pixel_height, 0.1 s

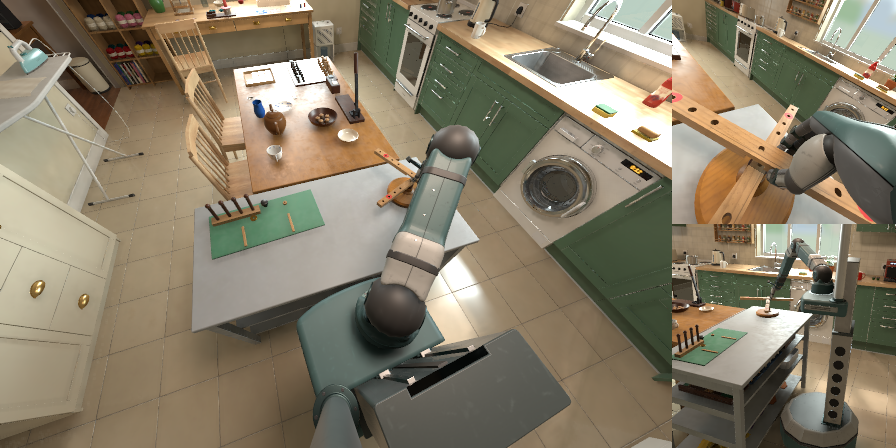R 378 759 750, -22 94 25, 75 0 66, 24, tips 15 27 124, 21 66 126, 4 67 125. Base. Head -22 57. Camera 907, 0 84 54, 100 0 0

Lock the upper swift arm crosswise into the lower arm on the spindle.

R417178138500501500485t503526491i499481494m500491497 B500500500 E501500
